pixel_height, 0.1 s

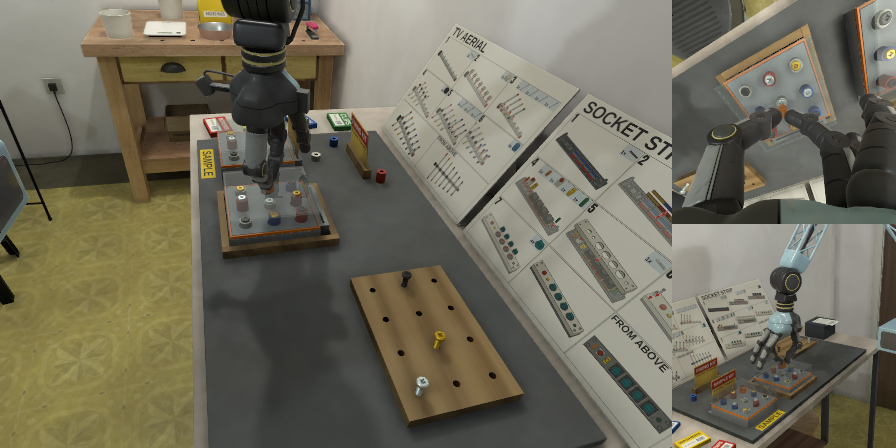R -83 369 598, 1 100 5, 23 -5 97, 3, tips 0 -15 175, 30 104 171, 0 11 177, -30 104 171. Camera 483, 5 61 79, 100 -7 0

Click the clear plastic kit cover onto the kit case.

R268172115500500500497t500503499i500499500m500496499r500499501
